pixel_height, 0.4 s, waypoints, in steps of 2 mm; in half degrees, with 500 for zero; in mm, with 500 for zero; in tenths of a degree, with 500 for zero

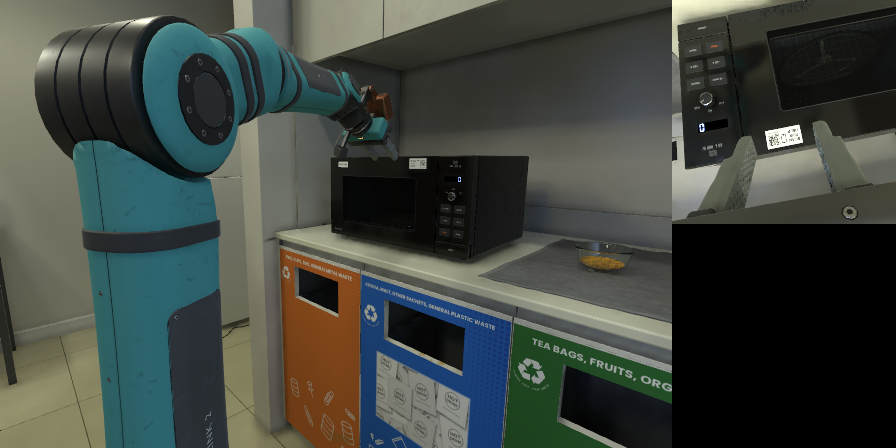R 127 -13 971, 54 56 62, -75 0 66, 50. Base. Camera 1187, 0 17 98, 100 1 0

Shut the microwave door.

R383154600499500501500 B501500500
